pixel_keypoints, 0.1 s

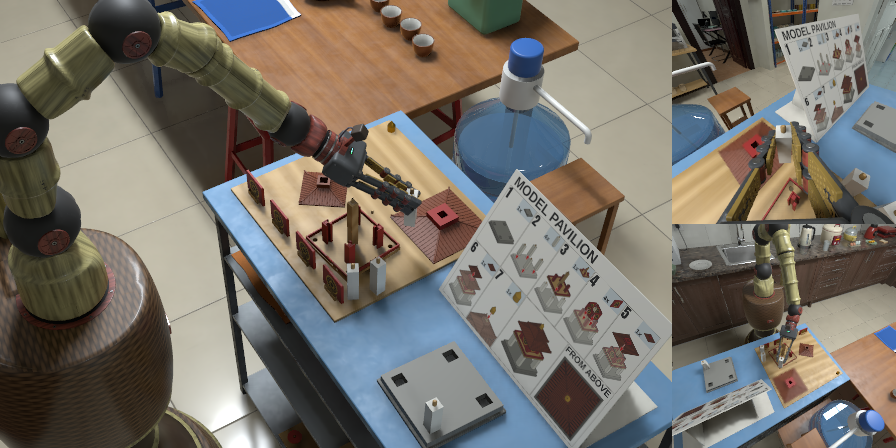R 141 -52 1885, 83 49 26, -22 72 -66, 21. Camera 1507, -1 -68 -73

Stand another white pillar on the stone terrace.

R521436484574483476567501479
